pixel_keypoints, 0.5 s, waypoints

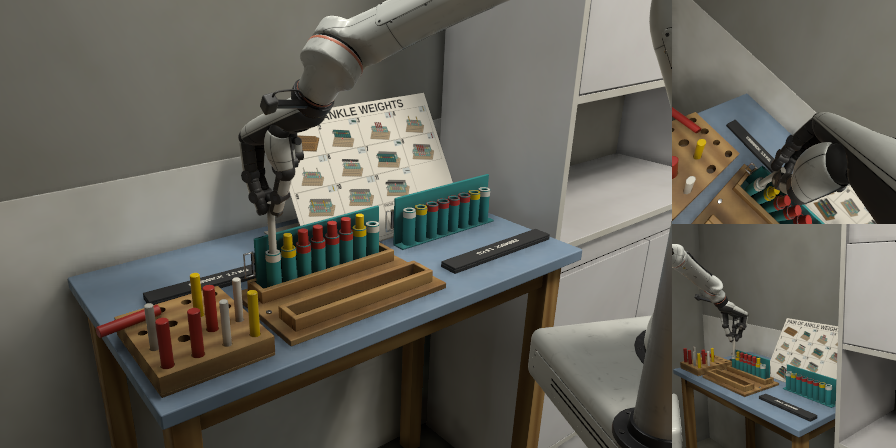R -108 -35 1075, 0 91 40, -70 -29 65, 0, tips 22 55 176, 34 75 178, 9 77 178, -14 60 80, -31 60 72. Base. Camera 1357, -1 -93 -38

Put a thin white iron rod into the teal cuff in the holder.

R434402514439505516433500512t501510497i498495498m500495497r500500500l501500500 B500500500
